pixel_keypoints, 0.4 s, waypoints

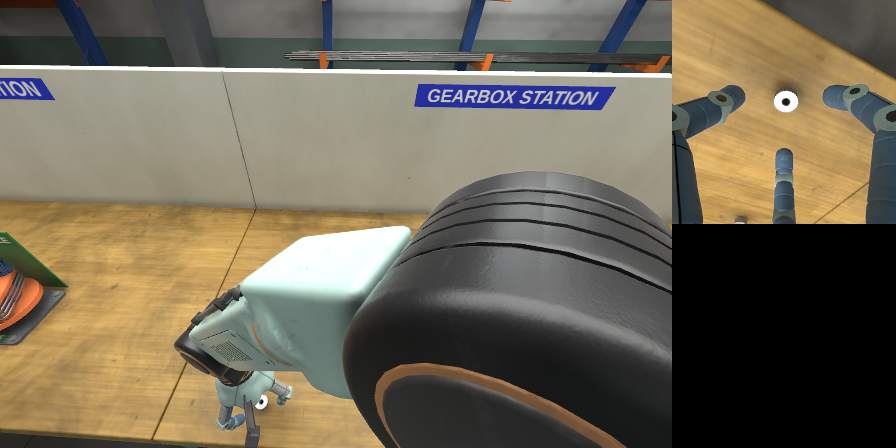R -151 335 512, 2 75 66, -99 -7 10, 73, tips 0 -44 147, 38 22 147, -38 22 146. Base. Camera 645, 0 -75 -66

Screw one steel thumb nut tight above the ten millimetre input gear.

R406722508443759509400752505t500500500i500500500m500500500 B500500500
